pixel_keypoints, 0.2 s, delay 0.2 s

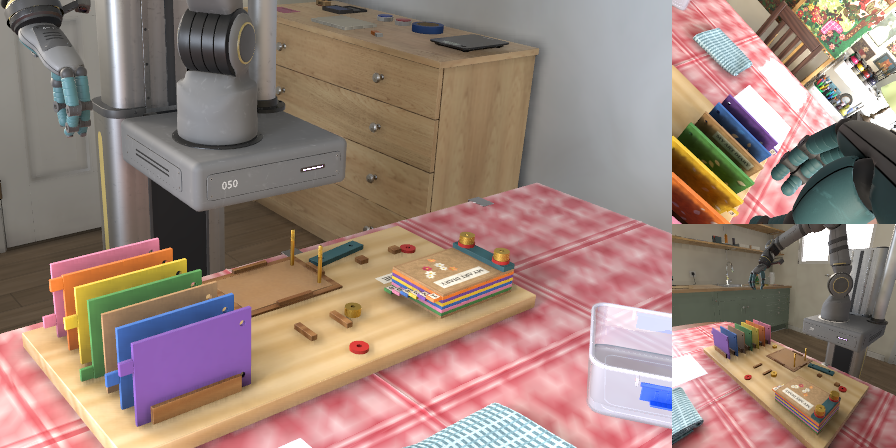R -318 -123 1008, -4 92 40, 60 34 -73, 29, tips 13 19 105, 18 63 106, 3 60 105. Base. Camera 600, 4 -92 -39

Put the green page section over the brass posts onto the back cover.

R241249485243394480254406490t501511498i500488498m500492498 B500500500
